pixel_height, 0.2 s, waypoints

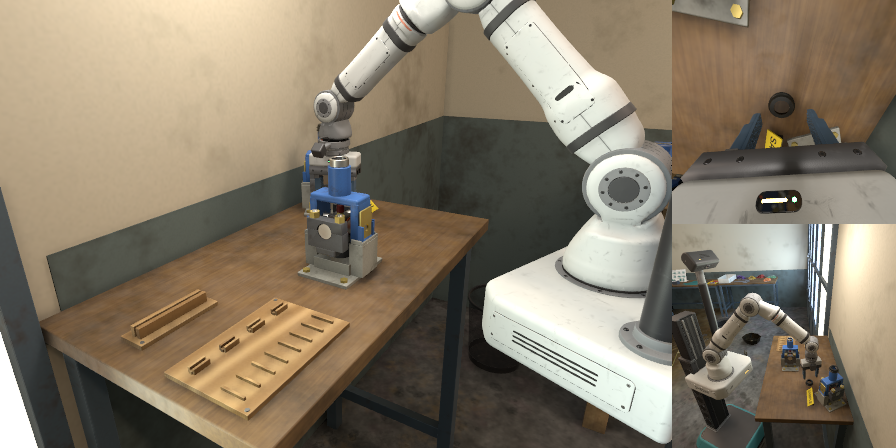R -6 344 1038, 0 100 0, -95 0 30, 64. Base. Camera 407, -1 36 93, 100 2 0

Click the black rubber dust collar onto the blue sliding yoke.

R335204058 B500500500
